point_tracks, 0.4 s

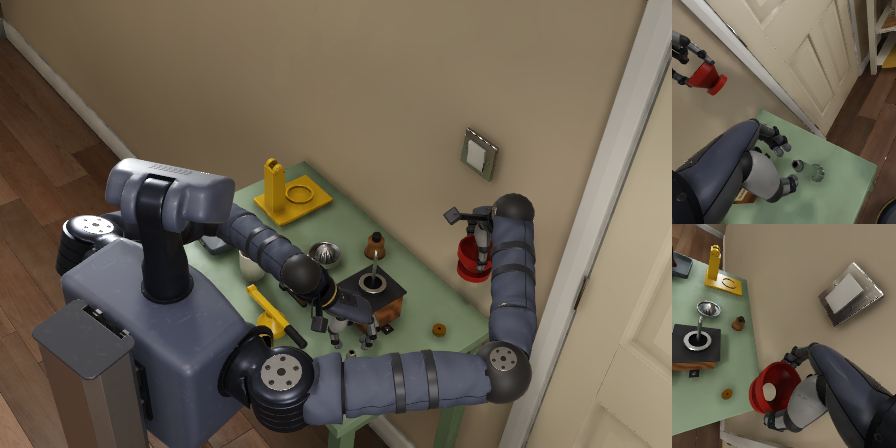R 282 52 1687, -5 73 68, -2 -69 73, 72, tips 15 4 124, 24 91 126, 6 92 125, -10 42 56, -22 42 51. L 31 235 1682, -6 73 68, -98 8 -16, 35, tips 15 -22 124, 24 -71 126, 6 -72 125, -10 -40 66, -22 -39 60. Base. Camera 1449, 5 -73 -68
0: (487.3, 204.3, 1.605)
1: (480.0, 265.8, 1.653)
2: (473.6, 233.0, 1.721)
3: (0.015, 0.004, 0.124)
4: (0.024, 0.091, 0.126)
5: (0.006, 0.092, 0.125)
6: (-0.010, 0.042, 0.056)
7: (-0.022, 0.042, 0.051)
10: (354.9, 301.3, 1.600)
11: (337.0, 342.8, 1.677)
12: (364.0, 340.1, 1.686)
13: (0.015, -0.022, 0.124)
14: (0.024, -0.071, 0.126)
15: (0.006, -0.072, 0.125)
16: (-0.010, -0.040, 0.066)
17: (-0.022, -0.039, 0.060)
base: (0.000, 0.000, 0.000)

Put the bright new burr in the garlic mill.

0: (487.0, 204.0, 1.605)
1: (479.2, 262.8, 1.659)
2: (473.9, 235.2, 1.715)
3: (0.016, 0.031, 0.122)
4: (0.023, 0.078, 0.126)
5: (0.006, 0.079, 0.124)
6: (-0.011, 0.043, 0.056)
10: (356.2, 302.8, 1.597)
11: (338.1, 344.2, 1.675)
12: (365.3, 341.6, 1.684)
14: (0.024, -0.072, 0.126)
17: (-0.021, -0.039, 0.060)
